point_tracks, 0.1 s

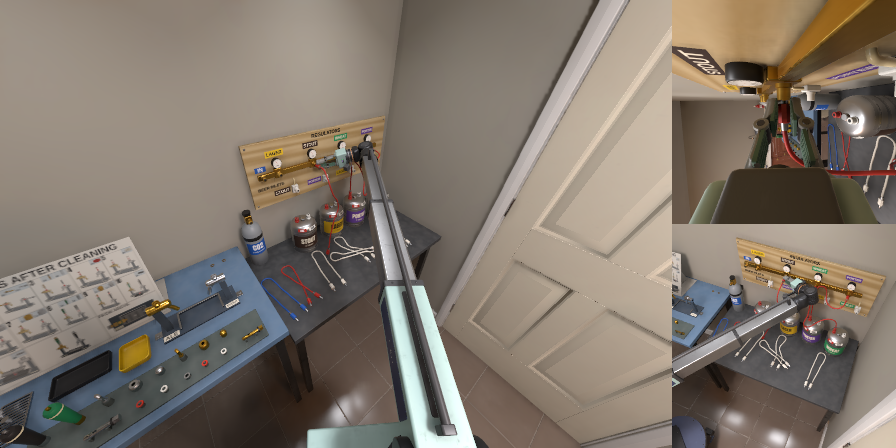R -77 -289 1085, -96 25 10, 23 62 75, 15. Head -4 38. Camera 866, 0 -79 -62
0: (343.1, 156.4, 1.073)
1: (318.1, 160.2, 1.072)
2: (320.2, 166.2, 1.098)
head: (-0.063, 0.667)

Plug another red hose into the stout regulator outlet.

0: (341.1, 156.4, 1.088)
1: (316.8, 161.2, 1.095)
2: (318.1, 164.6, 1.110)
head: (-0.066, 0.668)
